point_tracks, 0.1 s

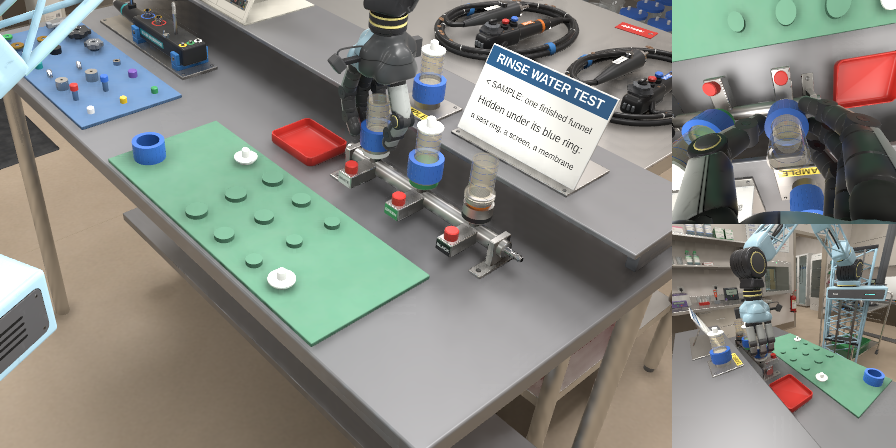R 72 -161 1314, -4 80 60, -48 -54 69, 51, tips 0 -35 176, 30 27 177, 0 39 179, -30 25 177. Camera 1626, 4 -80 -60
0: (383.7, 60.9, 1.242)
1: (389.3, 136.8, 1.289)
2: (367.4, 117.4, 1.338)
3: (0.000, -0.035, 0.176)
4: (0.030, 0.027, 0.177)
5: (0.000, 0.039, 0.179)
6: (-0.030, 0.025, 0.177)

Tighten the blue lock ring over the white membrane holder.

0: (382.3, 61.4, 1.242)
1: (378.4, 135.9, 1.292)
2: (375.3, 119.0, 1.336)
3: (0.000, -0.021, 0.173)
4: (0.030, 0.026, 0.176)
5: (0.000, 0.024, 0.176)
6: (-0.030, 0.026, 0.176)
